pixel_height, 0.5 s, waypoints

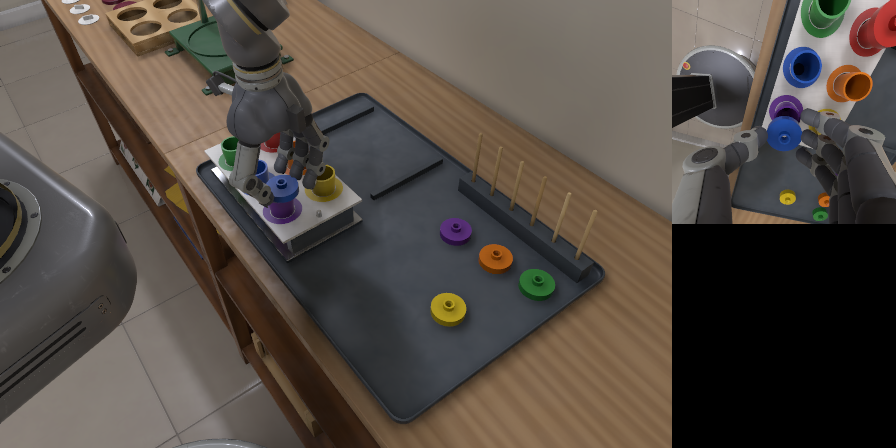R -117 558 620, 1 100 1, 63 -2 77, 44, tips 0 -34 176, 30 30 178, 0 33 178, -30 29 178. Camera 690, -4 73 68, 100 6 0

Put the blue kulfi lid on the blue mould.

R251150131501512500486t500503499i500501500m500495499r500500500
